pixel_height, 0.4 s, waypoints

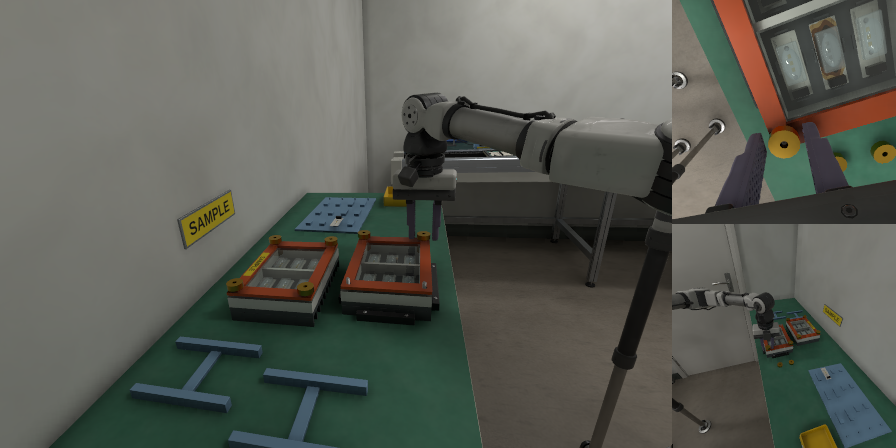R 154 277 639, 1 100 0, -95 1 31, 33. Base. Camera 346, -2 36 93, 100 6 0

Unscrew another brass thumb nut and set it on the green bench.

R421237070500502500467 B500500500
